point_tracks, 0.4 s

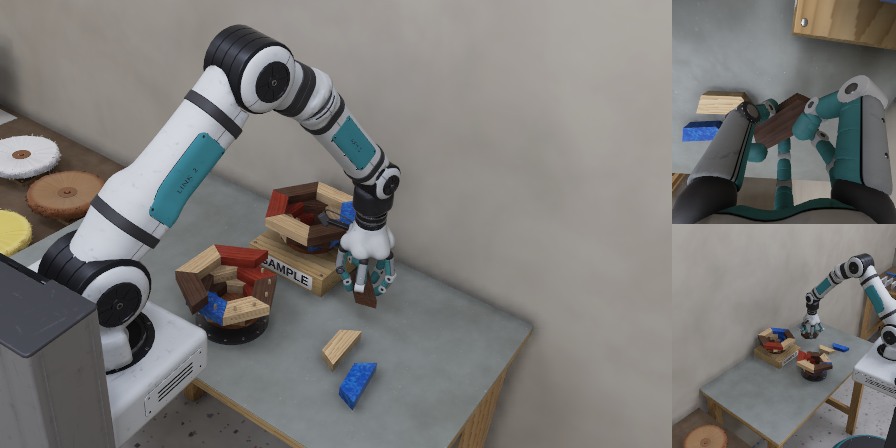R 54 117 1496, -8 81 58, 99 -2 16, 43, tips 0 -26 152, 26 -8 108, 18 25 150, -18 25 150, -25 -9 108. Base. Camera 1048, 8 -81 -58
0: (367.9, 233.4, 1.426)
1: (346.5, 281.9, 1.491)
2: (377.1, 280.9, 1.501)
3: (0.000, -0.026, 0.152)
4: (0.026, -0.008, 0.108)
5: (0.018, 0.025, 0.150)
6: (-0.018, 0.025, 0.150)
7: (-0.025, -0.009, 0.108)
base: (0.000, 0.000, 0.000)

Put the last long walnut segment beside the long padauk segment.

0: (319.5, 209.9, 1.405)
1: (303.5, 261.3, 1.467)
2: (326.6, 258.3, 1.481)
3: (0.000, -0.022, 0.151)
5: (0.017, 0.023, 0.149)
6: (-0.018, 0.024, 0.149)
7: (-0.026, -0.009, 0.109)
